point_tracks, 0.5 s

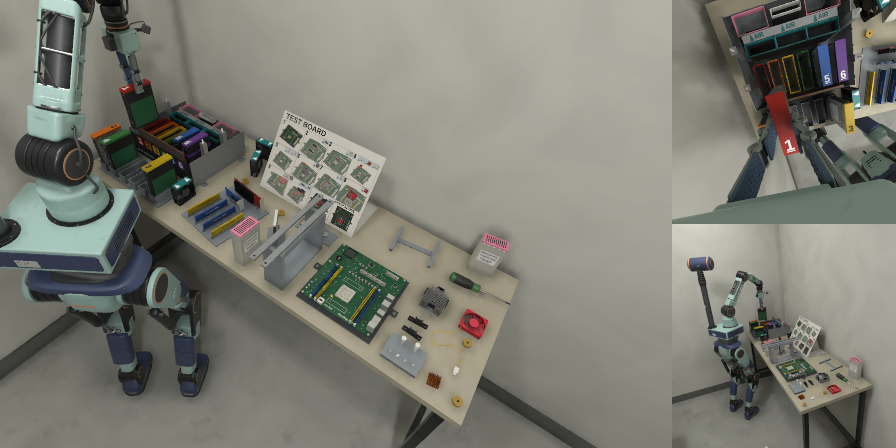R -676 -467 1279, -10 69 72, 83 46 -32, 26. Base. Camera 1009, 11 -67 -73
0: (123.1, 47.5, 1.193)
1: (129.3, 81.6, 1.286)
2: (138.2, 86.3, 1.272)
base: (0.000, 0.000, 0.000)

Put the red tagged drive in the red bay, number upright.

0: (133.4, 45.4, 1.260)
1: (139.5, 78.1, 1.354)
2: (146.5, 81.7, 1.342)
